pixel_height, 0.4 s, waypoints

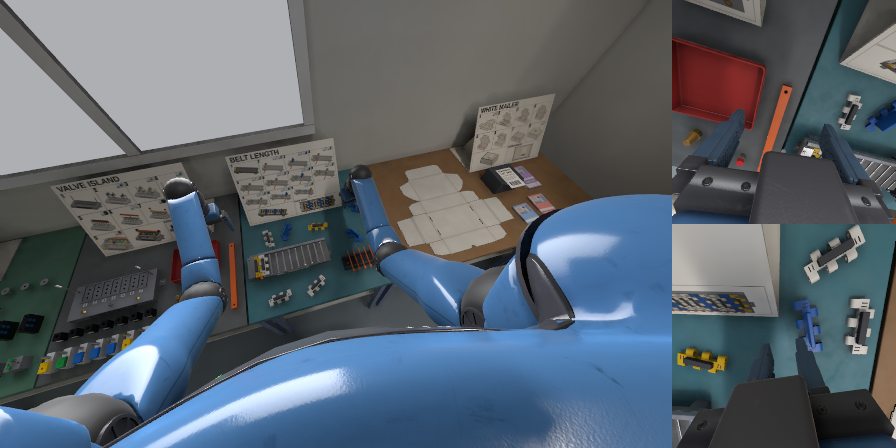R 53 779 590, -14 97 21, 89 3 46, 30. L -432 707 407, 0 100 0, 93 0 38, 94. Base. Camera 848, 0 85 53, 100 0 0

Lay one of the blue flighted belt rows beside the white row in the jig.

R353196068501500499500 L216230142500500500500 B500500500
